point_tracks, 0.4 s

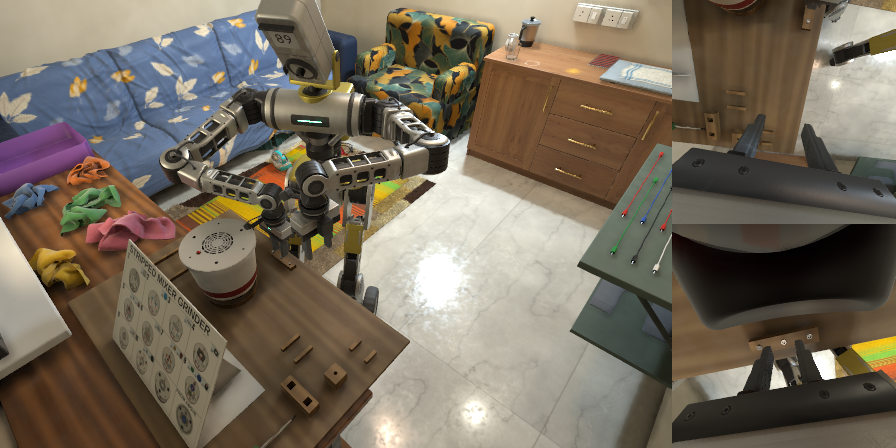R -174 80 1218, 3 74 67, -72 -45 53, 31. L -43 60 961, 4 74 67, 75 -46 47, 51. Base. Camera 927, -3 -75 -67
0: (274.0, 219.8, 1.138)
1: (284.5, 252.5, 1.204)
2: (273.9, 244.7, 1.231)
10: (313.9, 210.1, 0.881)
11: (328.3, 240.5, 0.978)
12: (306.1, 254.5, 0.945)
base: (0.000, 0.000, 0.000)

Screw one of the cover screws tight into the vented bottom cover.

0: (274.7, 224.9, 1.152)
1: (285.3, 257.0, 1.218)
2: (274.8, 249.3, 1.245)
